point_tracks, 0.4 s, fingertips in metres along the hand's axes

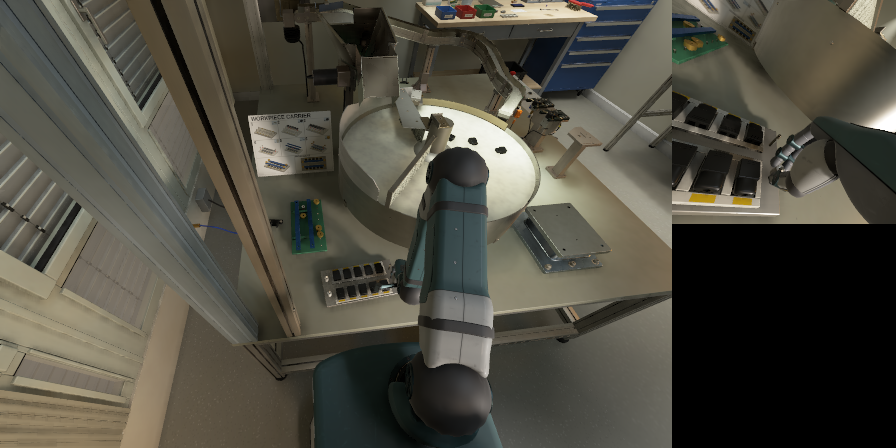R 207 194 960, -6 54 84, 26 -80 53, 5, tips 14 35 124, 24 54 125, 6 57 125. Base. Camera 919, 0 -62 -79
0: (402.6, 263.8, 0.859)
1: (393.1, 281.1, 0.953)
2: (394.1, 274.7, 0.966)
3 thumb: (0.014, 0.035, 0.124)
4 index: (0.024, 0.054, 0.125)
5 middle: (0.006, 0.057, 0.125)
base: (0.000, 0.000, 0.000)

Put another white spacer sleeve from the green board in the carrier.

0: (402.4, 264.1, 0.862)
1: (393.0, 280.7, 0.958)
2: (393.8, 275.5, 0.968)
3 thumb: (0.015, 0.043, 0.122)
4 index: (0.023, 0.051, 0.124)
5 middle: (0.006, 0.053, 0.123)
base: (0.000, 0.000, 0.001)
